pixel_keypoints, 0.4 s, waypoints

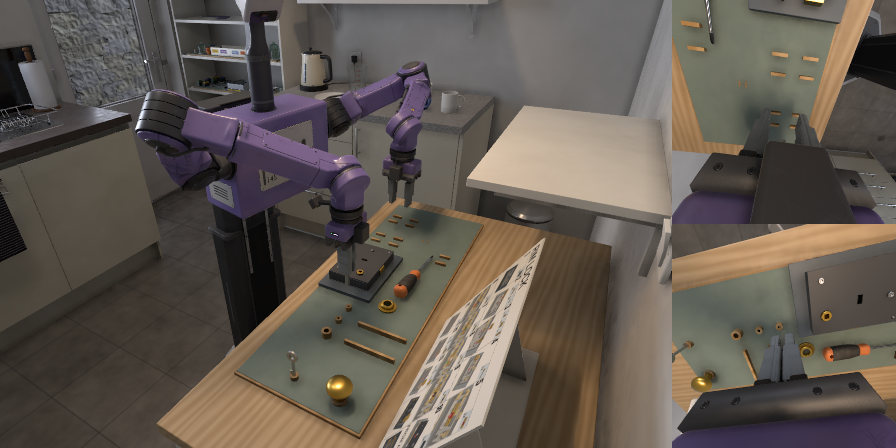R 25 93 954, 2 87 49, 52 -43 74, 6. L 182 -68 1230, 3 87 50, -83 -26 50, 37. Base. Camera 679, -3 -87 -50

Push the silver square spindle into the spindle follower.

R523469564521540564525534558 L565403500 B500500500
